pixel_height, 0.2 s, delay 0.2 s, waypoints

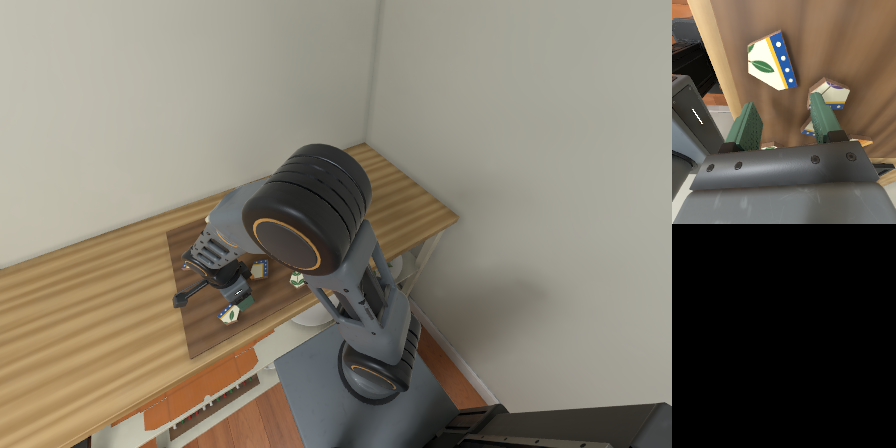R -249 586 259, 0 100 0, -70 0 71, 60. Base. Camera 646, 0 76 64, 100 0 0

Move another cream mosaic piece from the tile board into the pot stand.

R228305055500485500500 B500500500
